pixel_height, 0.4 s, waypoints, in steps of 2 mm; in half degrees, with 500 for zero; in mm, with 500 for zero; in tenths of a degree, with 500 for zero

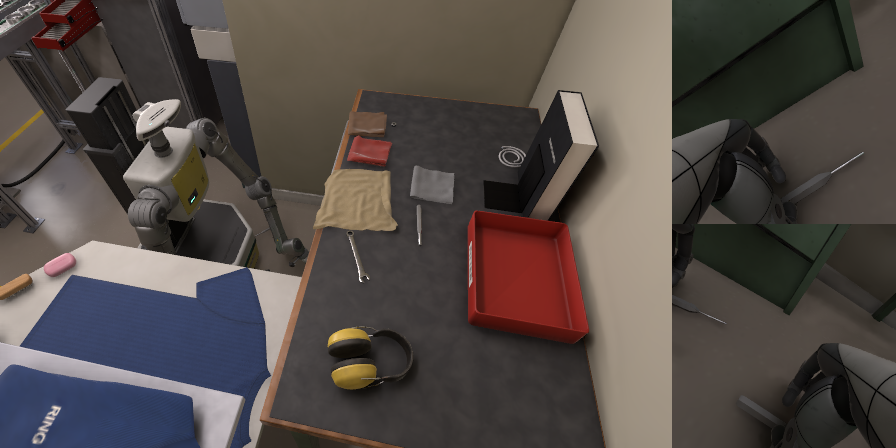R -277 1801 905, 2 100 5, 92 0 -39, 12, tips 16 31 122, 18 71 123, 7 47 80, -11 44 71. L -127 1802 1091, -1 100 -5, -99 0 11, 12, tips 16 -30 122, 18 -71 124, 7 -47 80, -11 -44 71. Base. Camera 1820, -1 78 62, 100 1 0

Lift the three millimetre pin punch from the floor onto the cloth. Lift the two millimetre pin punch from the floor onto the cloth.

R284305003500500500501t500500500i500500500m500500500r500500500 L315274003500500500501t500500500i500501500m500500500r500500500 B500500500
